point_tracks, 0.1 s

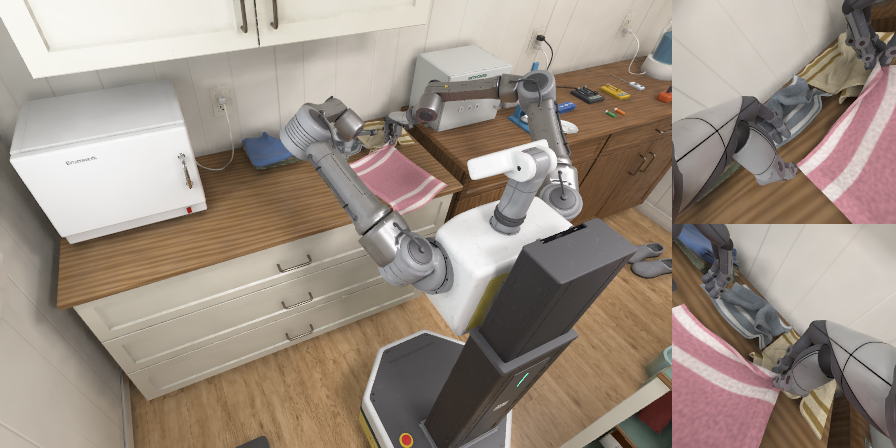R 208 -331 1553, -12 62 77, -69 -61 38, 0, tips 16 38 135, 25 53 135, 7 56 136, -11 51 131. L 27 -260 1481, -3 66 75, 25 73 -64, 41, tips 14 -22 134, 26 -80 136, 7 -79 135, -11 -79 131. Base. Camera 1375, 3 -71 -71
0: (395.3, 113.2, 1.460)
1: (389.8, 140.2, 1.549)
2: (386.0, 137.4, 1.557)
3: (0.016, 0.038, 0.135)
4: (0.025, 0.053, 0.135)
5: (0.007, 0.056, 0.136)
6: (-0.011, 0.051, 0.131)
10: (343.8, 126.4, 1.391)
11: (344.4, 158.6, 1.461)
12: (340.2, 148.5, 1.500)
13: (0.014, -0.022, 0.134)
14: (0.026, -0.080, 0.136)
15: (0.007, -0.079, 0.135)
16: (-0.011, -0.079, 0.131)
base: (0.000, 0.000, 0.000)

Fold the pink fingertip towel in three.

0: (395.3, 113.2, 1.460)
1: (389.8, 140.1, 1.549)
2: (386.0, 137.4, 1.557)
3: (0.018, 0.056, 0.129)
4: (0.023, 0.044, 0.131)
5: (0.006, 0.051, 0.133)
10: (345.1, 126.8, 1.392)
11: (346.2, 159.4, 1.459)
12: (340.8, 150.1, 1.498)
14: (0.025, -0.078, 0.136)
16: (-0.011, -0.080, 0.131)
